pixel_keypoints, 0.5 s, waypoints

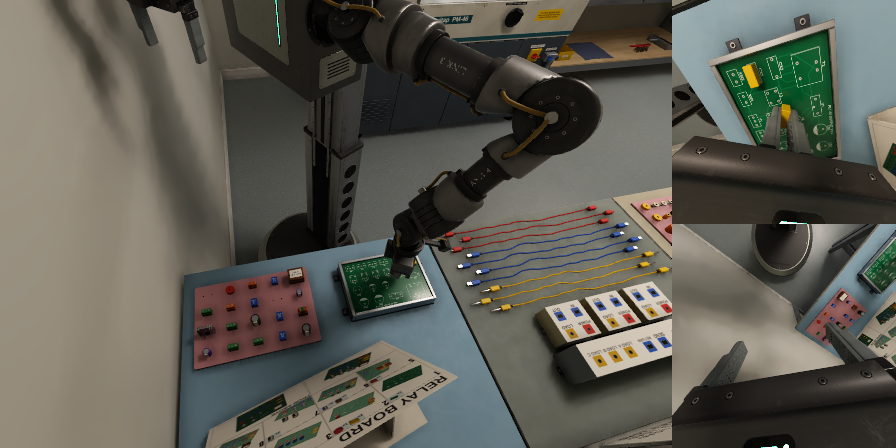R -299 -330 603, -5 60 80, 88 40 -25, 110. L 158 124 848, -5 60 80, -25 77 -59, 10. Camera 813, 5 -60 -80

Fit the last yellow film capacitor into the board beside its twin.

R313128500314220500366248500 L592529518580572519578560513
